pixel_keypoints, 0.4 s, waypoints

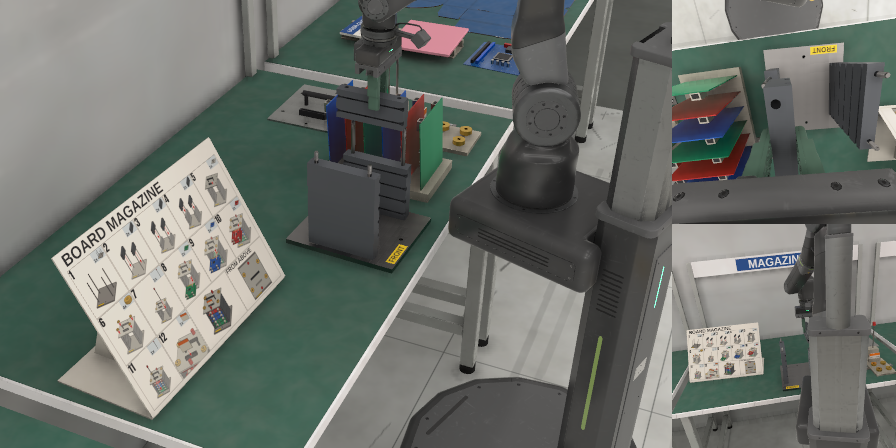R 80 -237 1858, 0 83 55, -45 50 -75, 23. Base. Camera 1906, 0 -83 -55

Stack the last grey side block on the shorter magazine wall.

R548227507548311502544317512 B500500500
